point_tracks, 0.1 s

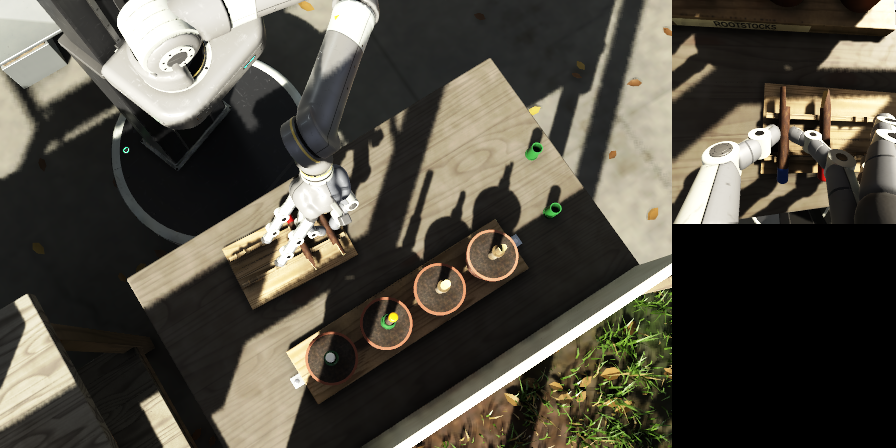R -18 2 1429, 9 53 84, -88 43 -18, 7, tips 0 -16 175, 30 117 164, 0 14 177, -30 118 162. Base. Camera 1443, -1 -19 -98
0: (319.8, 189.7, 1.328)
1: (332.2, 221.1, 1.432)
2: (320.2, 227.0, 1.427)
3: (0.000, -0.016, 0.175)
4: (0.030, 0.117, 0.164)
5: (0.000, 0.014, 0.177)
6: (-0.030, 0.118, 0.162)
base: (0.000, 0.000, 0.000)

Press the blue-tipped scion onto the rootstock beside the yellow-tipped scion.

0: (319.7, 189.6, 1.327)
1: (330.7, 221.8, 1.430)
2: (321.8, 226.1, 1.426)
3: (0.000, 0.015, 0.157)
4: (0.030, 0.109, 0.169)
5: (0.000, -0.033, 0.146)
6: (-0.030, 0.110, 0.169)
